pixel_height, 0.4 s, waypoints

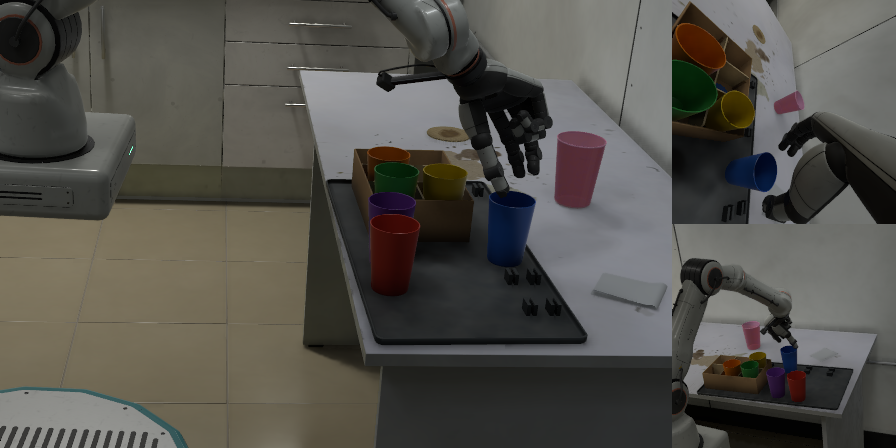R 311 588 1623, 40 89 -22, 49 0 87, 83, tips 21 14 177, 34 119 178, 9 119 178, -14 57 94, -30 55 85. Camera 739, 2 39 92, 100 -6 0

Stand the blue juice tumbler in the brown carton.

R508199106500500500501t501500500i500500500m500500500r500500500l500500500
